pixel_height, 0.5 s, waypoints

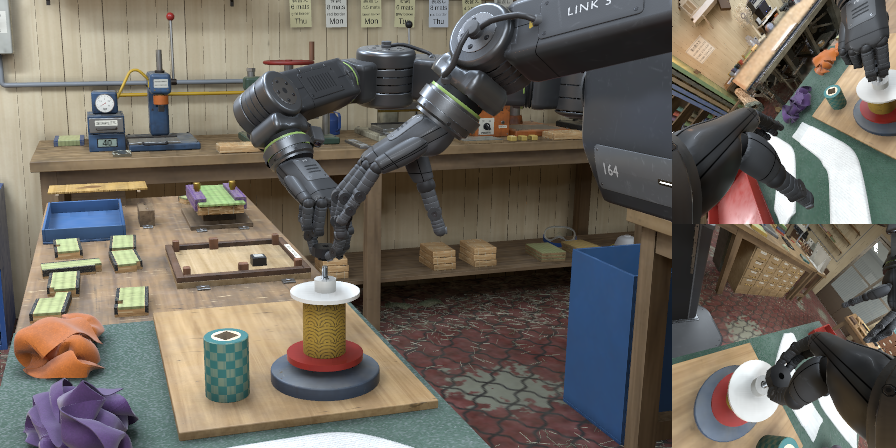R -15 270 1042, -1 100 0, 68 0 -74, 25, tips 13 21 104, 20 59 105, 5 57 105, -8 35 48, -18 34 43. L 55 193 834, 0 100 0, 100 0 -2, 81, tips 13 10 103, 18 -89 104, 3 -90 105, -11 -90 102, -24 -88 86. Base. Camera 459, 0 22 97, 100 0 0

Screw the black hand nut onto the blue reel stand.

R322263169499500498485t502524492i498488496m500489496r500500500l500500500 L390226266 B500500500
